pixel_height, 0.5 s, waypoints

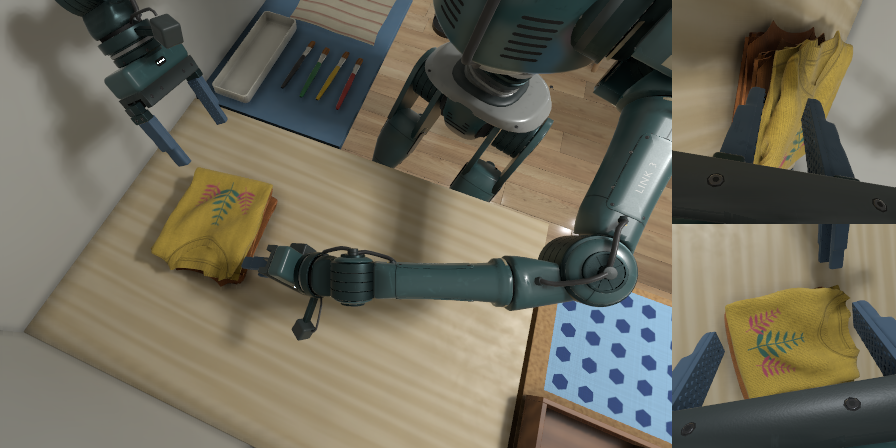R -199 425 317, 40 83 -40, -27 -31 -91, 100. L -132 592 157, -78 58 23, -56 -82 16, 30. Base. Camera 684, 1 93 38, 100 -1 0

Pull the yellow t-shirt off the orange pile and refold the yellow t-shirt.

R199134259 L234270080502505509497 B500500500
